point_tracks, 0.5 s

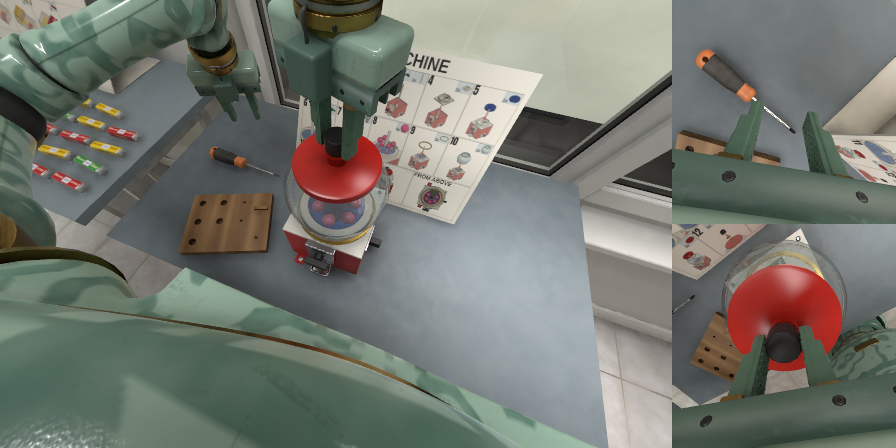R 0 -102 273, -1 45 89, 76 58 -29, 31. L -201 -243 492, -5 26 97, 99 -12 8, 40. Base. Head 21 63. Camera 478, 0 -45 -89
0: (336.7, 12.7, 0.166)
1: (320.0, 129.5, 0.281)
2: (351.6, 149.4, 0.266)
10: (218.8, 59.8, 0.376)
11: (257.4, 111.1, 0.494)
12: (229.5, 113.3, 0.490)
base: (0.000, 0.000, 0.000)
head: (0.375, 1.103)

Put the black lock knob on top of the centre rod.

0: (337.7, 15.2, 0.168)
1: (338.9, 128.7, 0.284)
2: (332.9, 152.6, 0.266)
10: (218.9, 59.6, 0.376)
11: (257.5, 111.0, 0.494)
12: (229.6, 113.2, 0.489)
head: (0.374, 1.103)
